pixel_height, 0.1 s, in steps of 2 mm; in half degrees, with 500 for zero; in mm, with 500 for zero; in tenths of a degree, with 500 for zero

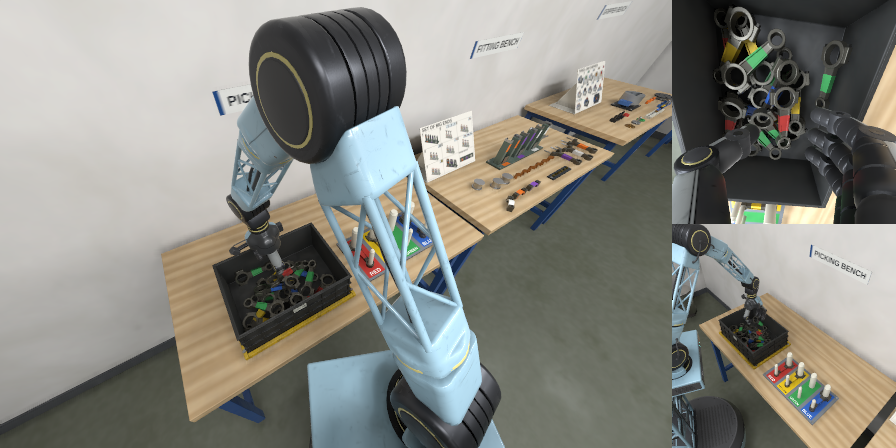R -216 711 487, 4 100 3, -58 0 81, 65, tips 0 -46 176, 30 43 178, 0 43 178, -30 43 178. Base. Camera 1669, 0 73 68, 100 0 0

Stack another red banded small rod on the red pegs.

R271263469498506492509t500495500i500505500m500505500r500505500 B500500500
